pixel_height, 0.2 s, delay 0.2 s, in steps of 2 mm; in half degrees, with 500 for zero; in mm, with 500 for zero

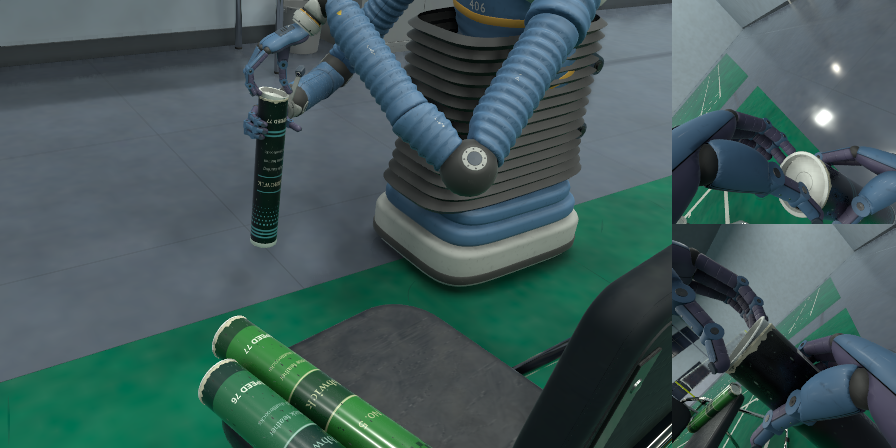R -87 582 1438, 38 -1 -93, -92 -5 -38, 64, tips 10 4 145, 22 84 142, 6 83 142, -10 88 137. L -110 499 1453, -8 100 -1, 91 8 41, 61, tips 17 -2 143, 24 -78 143, 6 -77 143, -10 -96 137. Camera 1080, 3 50 86, 100 -7 0

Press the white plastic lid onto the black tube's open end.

R280125249500500500485t503522502i499483498m500494498r500495499 L272087291500500500502t500500501i500496500m500496500r500500500
